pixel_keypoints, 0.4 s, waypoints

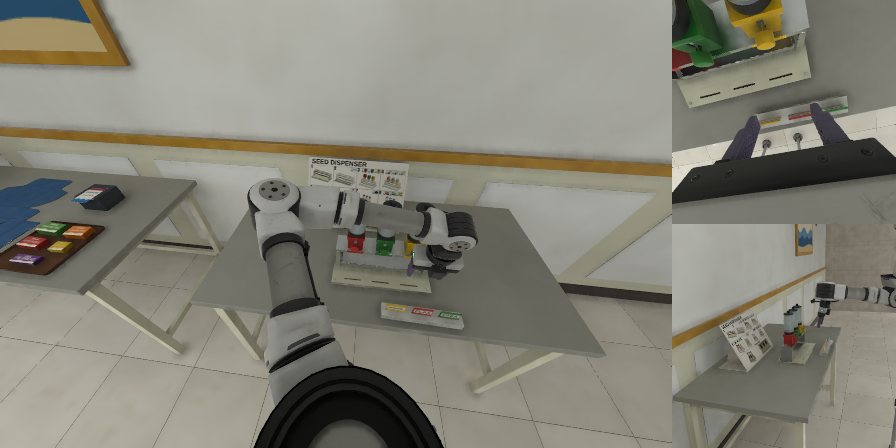R 252 141 638, 3 56 83, 99 10 -11, 71. Base. Head 7 44. Camera 721, 0 -72 -69

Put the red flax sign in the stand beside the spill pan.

R603608557574617556604623557 B500500500
